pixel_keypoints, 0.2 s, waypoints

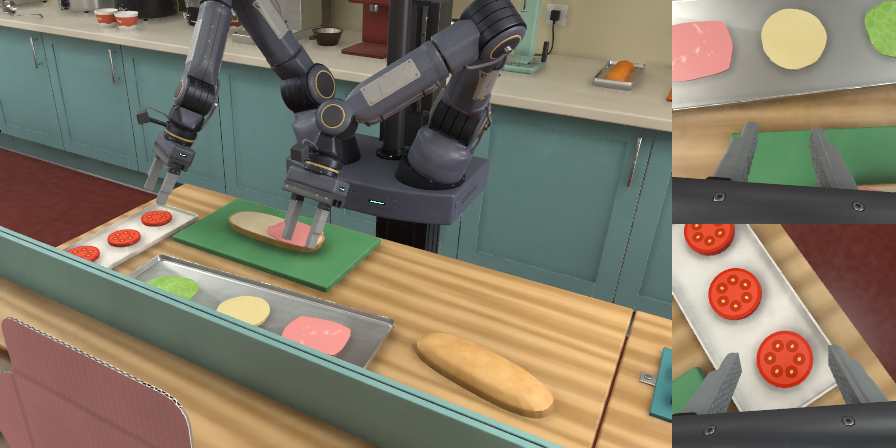R -392 -71 1372, -42 89 18, -51 -40 76, 77. L -66 25 1147, -31 95 4, -79 -28 55, 45. Base. Camera 642, 1 -89 -46

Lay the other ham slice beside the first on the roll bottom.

R341375500 L488446463454536460484551461
